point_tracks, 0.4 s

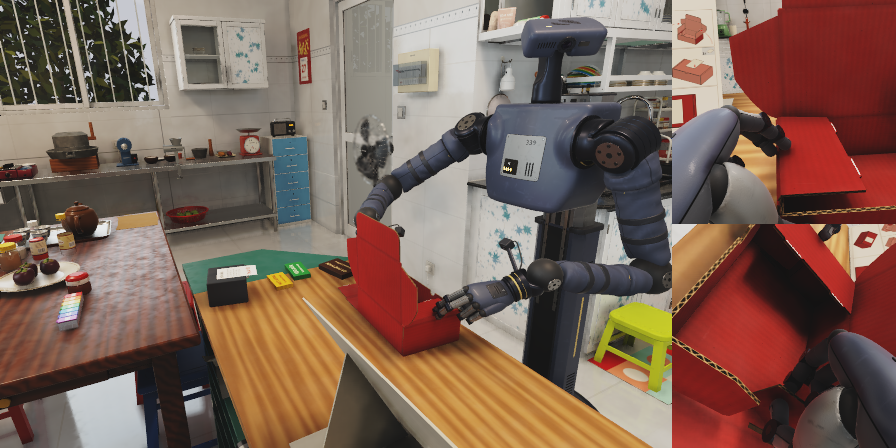R 109 203 1121, -13 97 22, 32 25 -91, 0, tips 22 39 107, 19 52 109, 6 46 61, -10 43 56, -22 42 50. L 265 203 959, -59 61 53, 75 15 65, 71, tips 15 -4 124, 23 -88 125, 5 -91 125, -10 -40 66, -21 -39 60. Base. Camera 1299, -3 -96 -29
0: (382.1, 255.7, 1.094)
1: (373.7, 296.2, 1.130)
2: (376.7, 299.3, 1.112)
3: (0.022, 0.039, 0.107)
4: (0.019, 0.052, 0.109)
5: (0.006, 0.046, 0.061)
6: (-0.010, 0.043, 0.056)
7: (-0.022, 0.042, 0.050)
10: (489.9, 283.2, 0.895)
11: (459.9, 310.9, 0.988)
12: (437.6, 310.2, 0.929)
13: (0.015, -0.004, 0.124)
14: (0.023, -0.088, 0.125)
15: (0.005, -0.091, 0.125)
16: (-0.010, -0.040, 0.066)
17: (-0.021, -0.039, 0.060)
base: (0.000, 0.000, 0.000)

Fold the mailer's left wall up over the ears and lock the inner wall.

0: (381.7, 258.0, 1.095)
1: (373.7, 298.2, 1.132)
2: (376.7, 301.4, 1.113)
3: (0.023, 0.060, 0.090)
4: (0.024, 0.033, 0.094)
5: (0.006, 0.045, 0.063)
7: (-0.021, 0.042, 0.051)
10: (476.2, 274.9, 0.905)
11: (449.5, 310.3, 0.974)
12: (437.7, 308.3, 0.957)
13: (0.017, -0.037, 0.121)
14: (0.022, -0.069, 0.124)
15: (0.005, -0.073, 0.123)
16: (-0.010, -0.040, 0.061)
17: (-0.020, -0.040, 0.055)
